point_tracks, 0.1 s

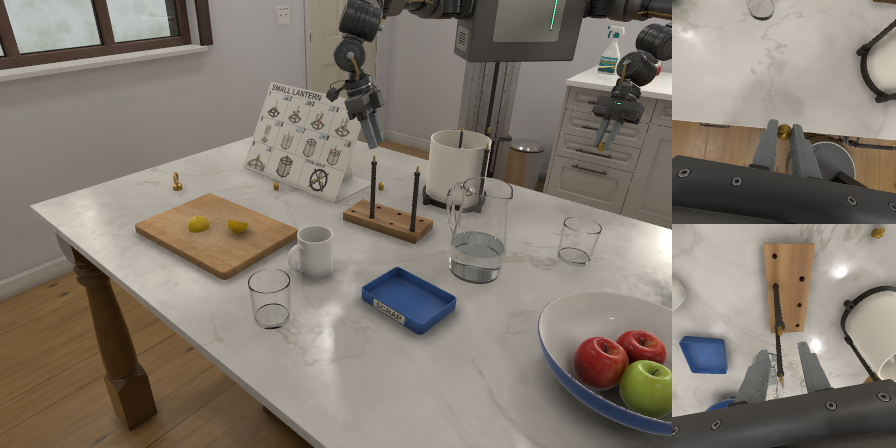R 96 -204 1163, 32 88 35, 39 -45 80, 34. L 724 -218 1293, -36 92 15, -67 -36 65, 16. Base. Camera 622, 0 -87 -48
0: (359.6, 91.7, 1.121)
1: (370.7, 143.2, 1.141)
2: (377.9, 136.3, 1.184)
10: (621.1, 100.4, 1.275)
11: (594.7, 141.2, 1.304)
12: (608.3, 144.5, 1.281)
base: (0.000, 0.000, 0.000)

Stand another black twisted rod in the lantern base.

0: (358.4, 91.9, 1.122)
1: (369.2, 143.5, 1.140)
2: (377.0, 136.8, 1.183)
10: (621.1, 100.3, 1.275)
11: (597.7, 141.8, 1.299)
12: (605.3, 143.7, 1.286)
